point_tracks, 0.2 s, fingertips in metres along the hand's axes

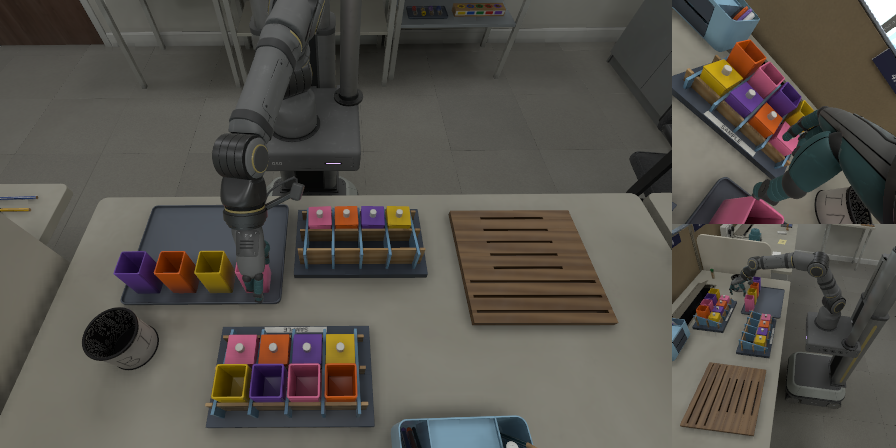R -127 95 605, 0 54 84, -3 84 -54, 40, tips 13 3 104, 13 76 105, 6 36 63. Base. Camera 694, -1 -55 -83
0: (246.8, 243.4, 0.505)
1: (264.1, 262.1, 0.622)
2: (259.1, 294.5, 0.589)
3 thumb: (0.013, 0.003, 0.104)
4 index: (0.013, 0.076, 0.105)
5 middle: (0.006, 0.036, 0.063)
base: (0.000, 0.000, 0.000)

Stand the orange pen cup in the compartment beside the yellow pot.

0: (203.1, 238.0, 0.507)
1: (228.5, 257.8, 0.624)
2: (221.8, 289.6, 0.591)
5 middle: (0.006, 0.036, 0.062)
